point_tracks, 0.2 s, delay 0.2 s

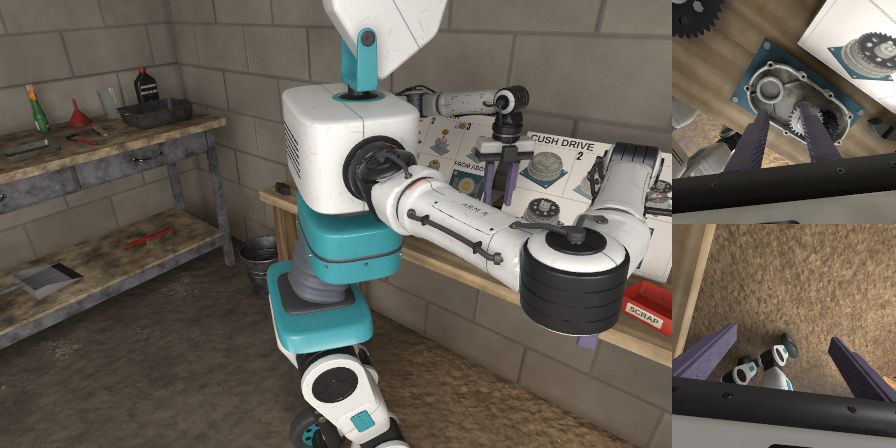R 415 149 732, 2 89 46, -43 43 -80, 128. L 419 -60 1146, 4 88 47, 100 -4 -2, 42. Base. Camera 1460, -3 -88 -47
0: (603.7, 250.6, 0.676)
1: (583.8, 288.1, 0.791)
2: (586.2, 341.0, 0.673)
10: (502.2, 155.8, 1.090)
11: (508.1, 199.4, 1.145)
12: (484.0, 200.3, 1.147)
base: (0.000, 0.000, 0.000)

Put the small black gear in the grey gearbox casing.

0: (603.9, 235.2, 0.758)
1: (587.0, 278.2, 0.851)
2: (588.1, 306.5, 0.778)
10: (469.2, 145.0, 1.150)
11: (478.7, 186.9, 1.206)
12: (450.0, 187.7, 1.207)
